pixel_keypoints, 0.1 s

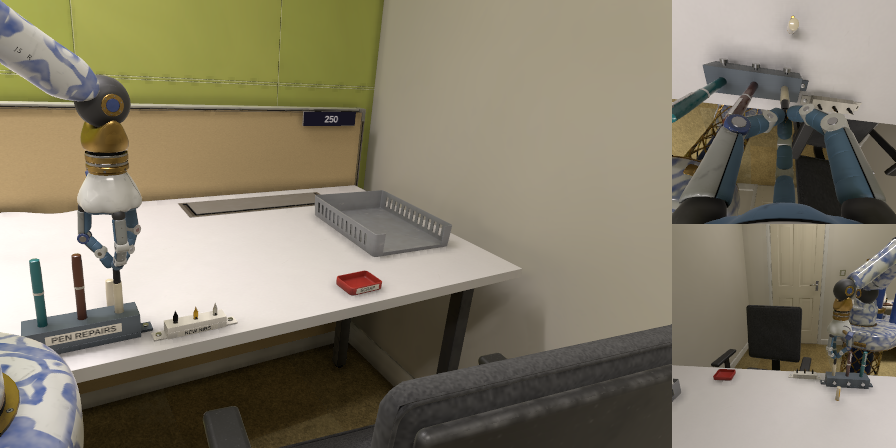R -358 58 800, -9 93 35, 98 2 18, 3, tips 0 -8 146, 11 6 146, -6 5 146. Base. Camera 495, 9 -94 -34

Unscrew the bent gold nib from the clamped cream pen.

R274445501273552497285549505t500506497i490493494m508494495 B500500500
